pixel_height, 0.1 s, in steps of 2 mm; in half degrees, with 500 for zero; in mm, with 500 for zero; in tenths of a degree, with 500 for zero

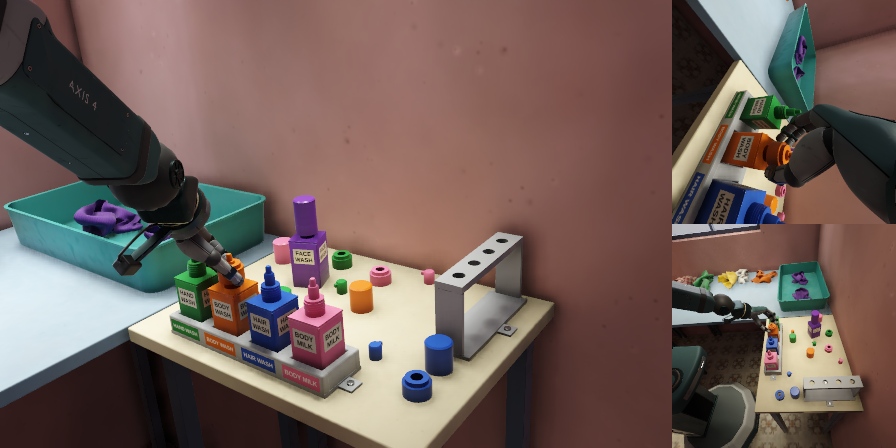R -175 353 781, 49 84 24, -44 0 90, 38, tips 15 20 124, 24 73 125, 7 74 125. Base. Camera 1269, -3 35 93, 100 7 0

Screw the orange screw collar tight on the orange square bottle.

R226269458500500500501t500500500i500500500m500500500 B500500500
